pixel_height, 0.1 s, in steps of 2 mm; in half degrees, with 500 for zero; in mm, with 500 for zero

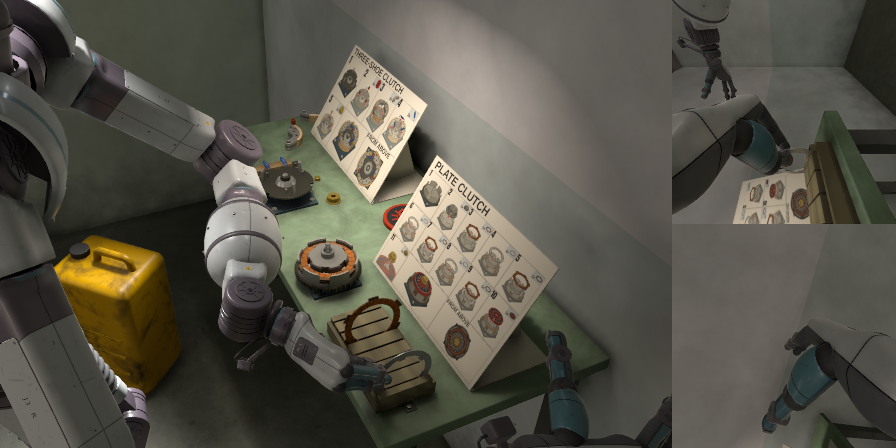R 314 595 505, 44 -11 89, 88 24 -40, 119, tips 21 -14 152, 30 130 154, 6 130 155. L 74 898 763, 83 49 24, -41 26 87, 0, tips 21 -45 153, 25 -68 155, 9 -54 93. Camera 1827, 0 61 80, 100 0 0

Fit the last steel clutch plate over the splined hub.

R615374616t500500500 L379373465t501491497i500507497m500500499
